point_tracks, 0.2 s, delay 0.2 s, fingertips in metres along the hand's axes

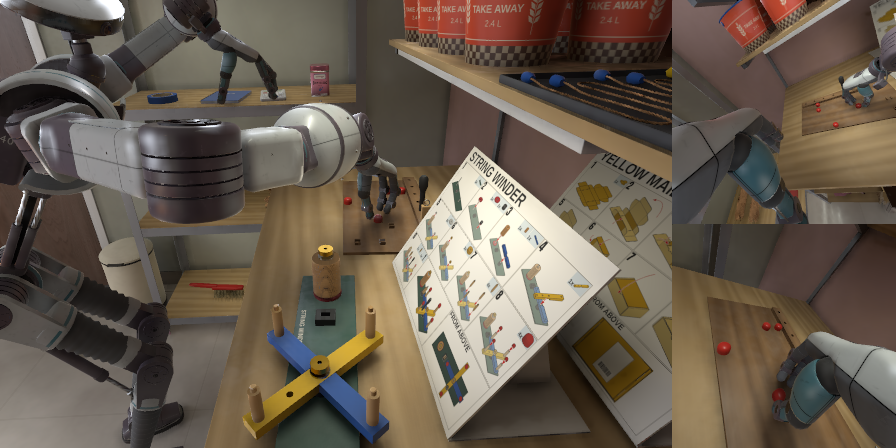R 107 -40 1053, 3 88 47, 72 -34 60, 32, tips 22 32 153, 33 84 154, 9 84 154. L -243 -354 1111, 2 88 47, -91 21 -35, 119, tips 21 14 152, 30 -130 154, 6 -130 154. Camera 1406, -2 -88 -47
0: (376.9, 164.0, 0.997)
1: (369.3, 211.0, 1.037)
2: (382.6, 204.6, 1.068)
3 thumb: (0.022, 0.032, 0.153)
4 index: (0.033, 0.084, 0.154)
5 middle: (0.009, 0.084, 0.154)
10: (240.7, 46.9, 1.055)
11: (221.0, 96.9, 1.087)
12: (271.0, 91.9, 1.135)
13 thumb: (0.021, 0.014, 0.152)
14 index: (0.030, -0.130, 0.154)
15 middle: (0.006, -0.130, 0.154)

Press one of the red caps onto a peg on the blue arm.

0: (377.2, 168.0, 1.001)
1: (369.7, 214.6, 1.041)
2: (382.8, 208.2, 1.072)
10: (240.8, 46.9, 1.054)
11: (221.0, 96.9, 1.086)
12: (271.1, 91.9, 1.135)
